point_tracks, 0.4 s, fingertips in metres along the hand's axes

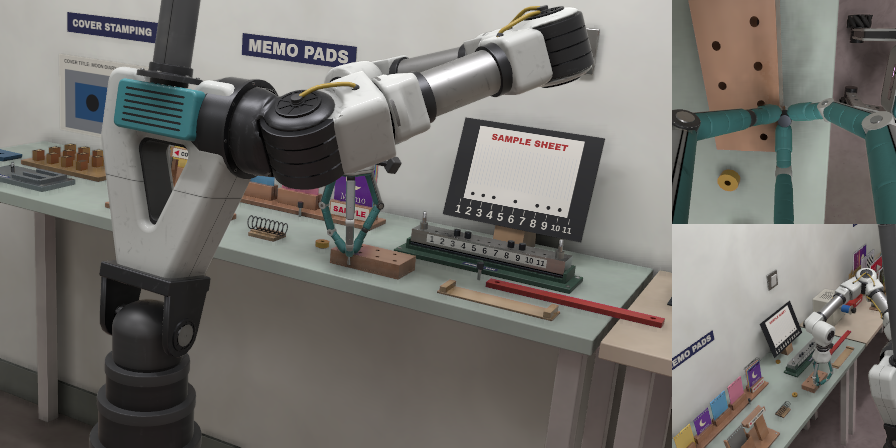R 24 43 1655, -1 93 37, -88 17 -44, 7, tips 0 -9 198, 9 5 199, -9 5 199. Base. Camera 530, 7 -96 -27
0: (350.1, 183.3, 1.611)
1: (355.4, 245.9, 1.661)
2: (342.2, 248.6, 1.649)
3 thumb: (0.000, -0.009, 0.198)
4 index: (0.009, 0.005, 0.199)
5 middle: (-0.009, 0.005, 0.199)
base: (0.000, 0.000, 0.000)

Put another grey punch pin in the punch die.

0: (368.1, 161.9, 1.571)
1: (372.1, 227.6, 1.618)
2: (359.4, 229.5, 1.608)
3 thumb: (0.000, 0.004, 0.193)
4 index: (-0.009, -0.005, 0.190)
5 middle: (0.009, -0.005, 0.190)
